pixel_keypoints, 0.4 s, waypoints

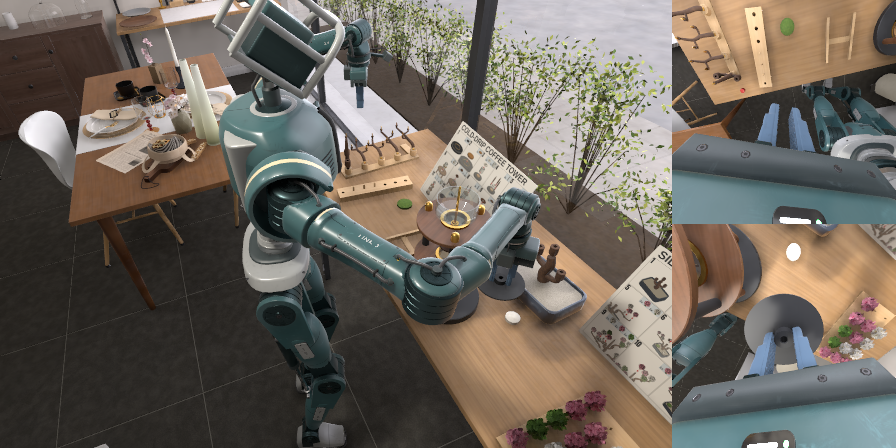R 374 120 1002, 7 75 66, 90 24 -37, 25. L 76 -378 1373, 7 75 66, -9 66 -74, 16. Base. Camera 1053, -7 -75 -66

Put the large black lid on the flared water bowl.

R675413446656479449673486451 L522260500 B500500500
